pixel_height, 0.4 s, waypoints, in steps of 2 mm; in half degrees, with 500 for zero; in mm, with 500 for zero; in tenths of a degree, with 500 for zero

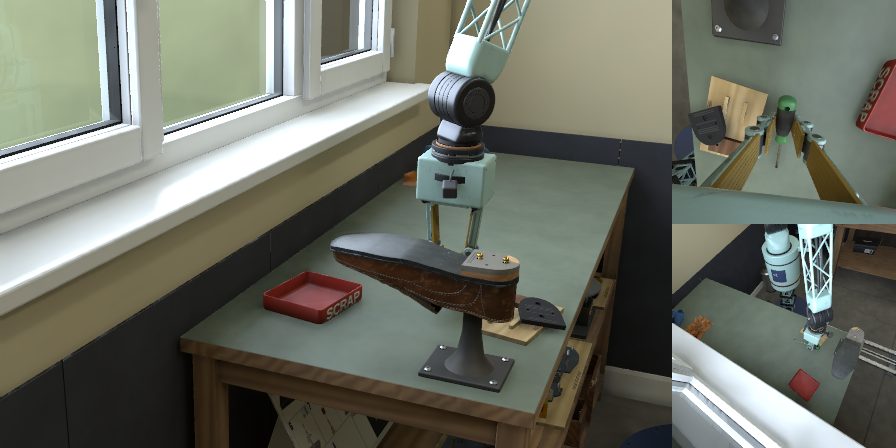R 217 589 1482, 1 100 3, -92 -1 40, 31. Base. Camera 1429, 1 31 95, 100 -2 0

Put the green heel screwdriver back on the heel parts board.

R445301404491500503469 B500500500
